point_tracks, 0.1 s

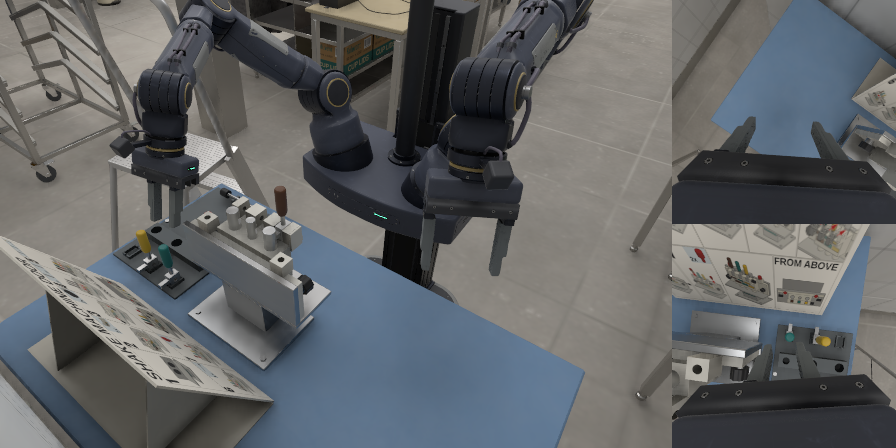R -312 -13 844, -14 91 39, -91 -28 32, 33. L 166 51 616, -4 93 36, -99 -8 9, 80. Base. Camera 710, 0 -75 -66
0: (164.3, 152.5, 0.797)
1: (175.9, 220.0, 0.835)
2: (153.2, 212.2, 0.852)
10: (472.8, 174.3, 0.573)
11: (421.6, 258.1, 0.621)
12: (497.5, 264.4, 0.612)
base: (0.000, 0.000, 0.000)

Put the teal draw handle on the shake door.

0: (158.3, 169.6, 0.811)
1: (170.7, 235.3, 0.849)
2: (147.6, 228.0, 0.864)
10: (472.7, 174.6, 0.573)
11: (421.6, 258.3, 0.621)
12: (497.5, 264.7, 0.612)
